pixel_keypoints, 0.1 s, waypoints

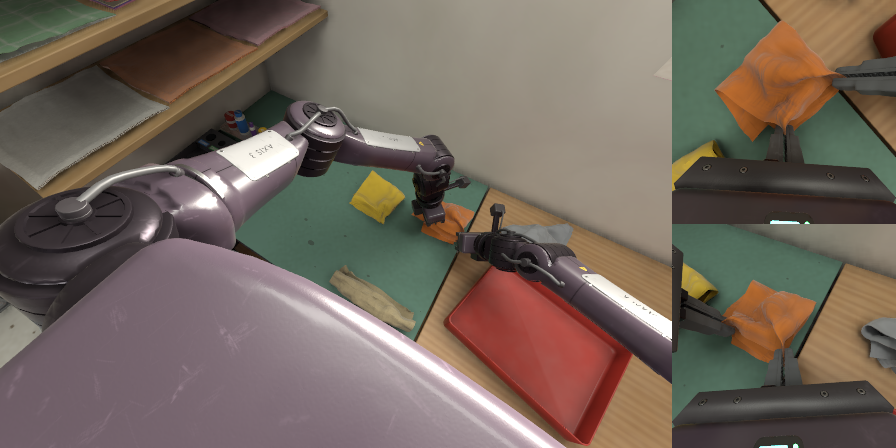R 368 36 776, 2 -12 99, 100 1 -2, 3. L 279 -12 812, 27 45 85, 15 85 -50, 2. Base. Head 35 59. Camera 747, 0 -51 -86

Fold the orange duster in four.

R648530502620517502631518501 L592463504593501500590488506 B500500500
